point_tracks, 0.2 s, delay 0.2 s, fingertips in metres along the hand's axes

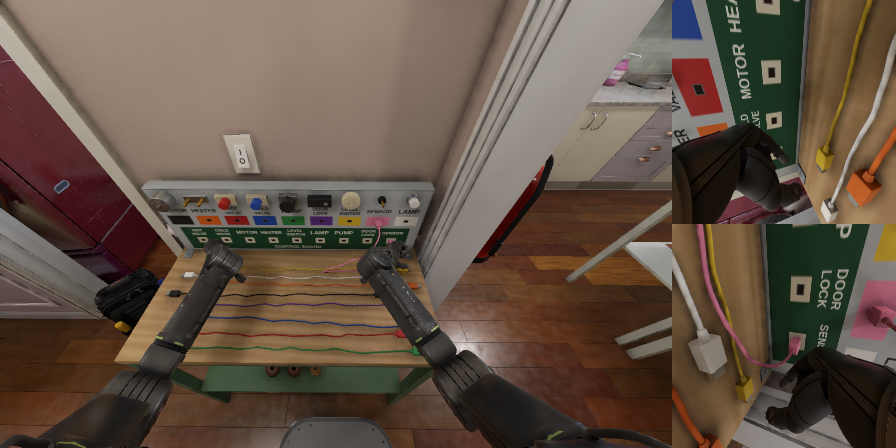R 222 120 731, 77 45 46, -1 -71 71, 16, tips 13 20 104, 13 59 105, 6 37 62, -8 34 56, -18 33 50. L -408 113 728, -77 44 47, -3 71 -71, 16, tips 12 -19 104, 13 -59 105, 5 -37 62, -8 -34 55, -18 -33 50. Base. Head 0 45. Camera 1462, 0 -71 -71
0: (378.2, 244.8, 0.676)
1: (404.3, 264.2, 0.718)
2: (401.9, 255.2, 0.744)
3 thumb: (0.013, 0.020, 0.104)
4 index: (0.013, 0.059, 0.105)
5 middle: (0.006, 0.037, 0.062)
6 ring: (-0.008, 0.034, 0.056)
7 little: (-0.018, 0.033, 0.050)
10: (229.6, 243.3, 0.671)
11: (207.1, 262.5, 0.715)
12: (211.9, 253.5, 0.740)
13 thumb: (0.012, -0.019, 0.104)
14 index: (0.013, -0.059, 0.105)
15 middle: (0.005, -0.037, 0.062)
16 ring: (-0.008, -0.034, 0.055)
17 little: (-0.018, -0.033, 0.050)
base: (0.000, 0.000, 0.000)
head: (0.000, 0.785)

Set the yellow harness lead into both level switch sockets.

0: (378.1, 245.3, 0.677)
1: (404.2, 264.9, 0.719)
2: (401.9, 255.9, 0.744)
3 thumb: (0.012, 0.019, 0.105)
4 index: (0.012, 0.059, 0.105)
5 middle: (0.006, 0.036, 0.062)
6 ring: (-0.008, 0.034, 0.055)
10: (231.0, 243.9, 0.681)
11: (208.6, 263.0, 0.724)
12: (213.2, 253.9, 0.750)
13 thumb: (0.013, -0.020, 0.104)
15 middle: (0.005, -0.037, 0.063)
17 little: (-0.017, -0.033, 0.050)
head: (0.002, 0.787)
